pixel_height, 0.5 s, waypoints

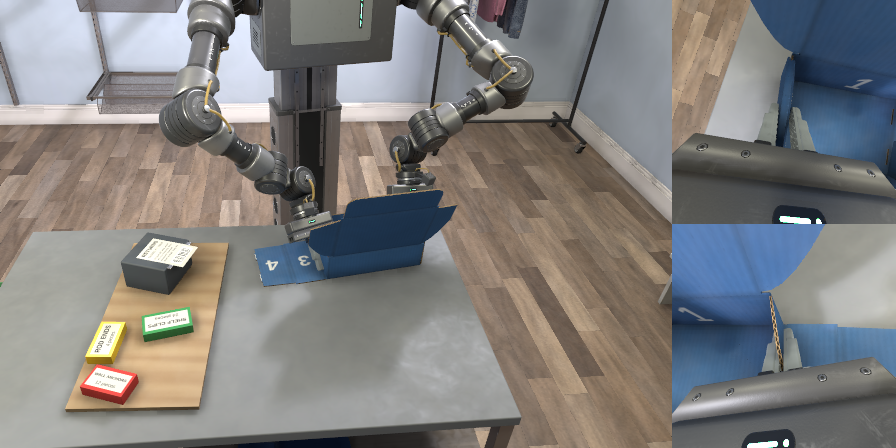R -4 852 1041, 34 74 -59, -88 2 -48, 2. L 222 817 1144, 8 86 -50, -98 -3 -21, 17. Base. Camera 876, 2 57 82, 100 -4 0

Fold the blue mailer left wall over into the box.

R321267015501499502498 L412231058500500500483 B500500500
